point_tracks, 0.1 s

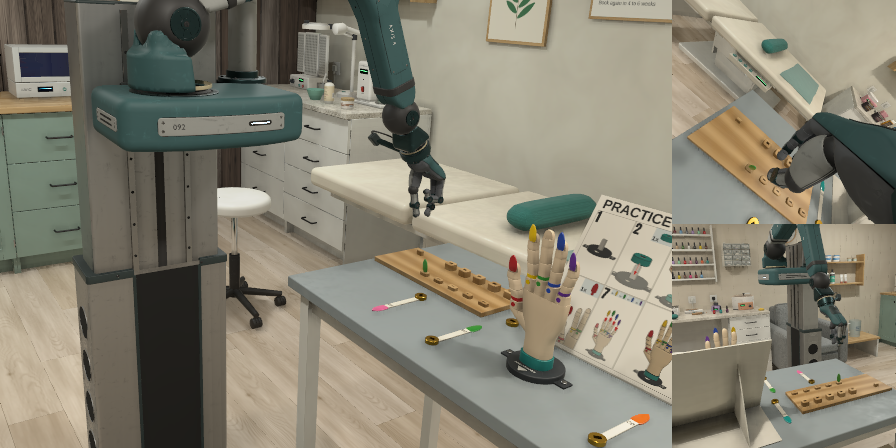R 190 -29 1473, -12 96 26, 82 -5 57, 7, tips 15 31 124, 15 63 125, 6 43 74. Base. Camera 587, 5 -95 -31
0: (430.0, 156.0, 1.442)
1: (416.8, 209.9, 1.465)
2: (425.9, 209.4, 1.481)
3: (0.015, 0.031, 0.124)
4: (0.015, 0.063, 0.125)
5: (0.006, 0.043, 0.074)
base: (0.000, 0.000, 0.000)

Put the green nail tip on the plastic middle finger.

0: (435.0, 168.2, 1.461)
1: (417.7, 220.5, 1.477)
2: (426.5, 221.2, 1.493)
4: (0.015, 0.062, 0.125)
5: (0.006, 0.044, 0.074)
